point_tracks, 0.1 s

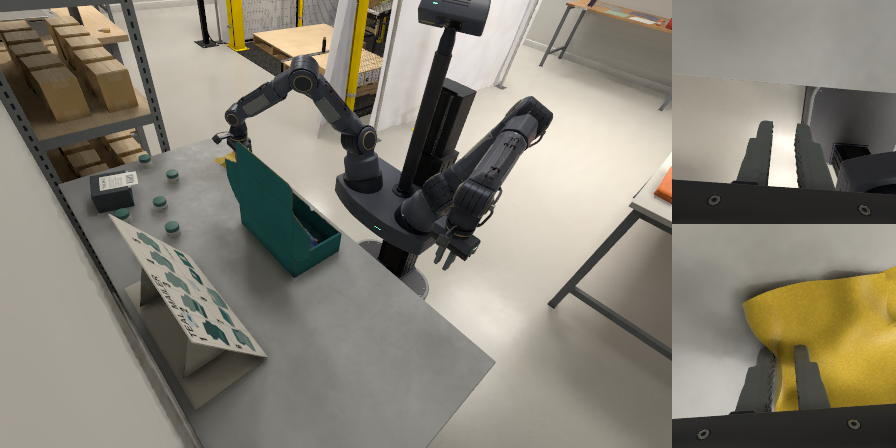R -388 -242 1456, -12 69 71, -67 -59 46, 16. L 284 102 954, -10 71 69, -66 -57 48, 18. Base. Camera 885, 10 -72 -69
0: (237.7, 138.2, 1.370)
1: (242.2, 165.8, 1.447)
2: (237.4, 161.3, 1.464)
10: (456.6, 229.9, 0.870)
11: (435.7, 257.0, 0.963)
12: (447.1, 265.7, 0.945)
base: (0.000, 0.000, 0.000)

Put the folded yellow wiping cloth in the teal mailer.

0: (237.6, 138.3, 1.373)
1: (242.2, 165.9, 1.450)
2: (237.4, 161.4, 1.466)
10: (456.6, 229.9, 0.870)
11: (435.7, 256.9, 0.963)
12: (447.1, 265.7, 0.945)
